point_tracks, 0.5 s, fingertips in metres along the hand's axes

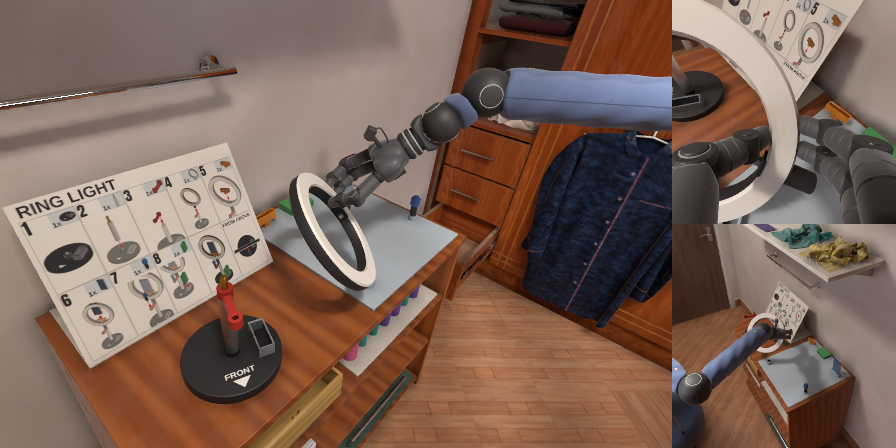R -2 -64 839, -80 51 31, -9 -61 79, 23, tips 0 -23 175, 15 22 177, -15 23 177. Base. Camera 617, 7 -83 -56
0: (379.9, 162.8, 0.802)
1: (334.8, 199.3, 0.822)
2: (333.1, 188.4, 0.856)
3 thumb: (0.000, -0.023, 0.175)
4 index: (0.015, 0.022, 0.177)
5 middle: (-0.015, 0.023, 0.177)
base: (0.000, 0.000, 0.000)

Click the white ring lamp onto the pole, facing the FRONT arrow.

0: (394.7, 185.9, 0.732)
1: (334.1, 200.7, 0.757)
2: (337.0, 194.7, 0.781)
3 thumb: (0.000, 0.012, 0.157)
4 index: (0.015, -0.005, 0.166)
5 middle: (-0.015, -0.007, 0.165)
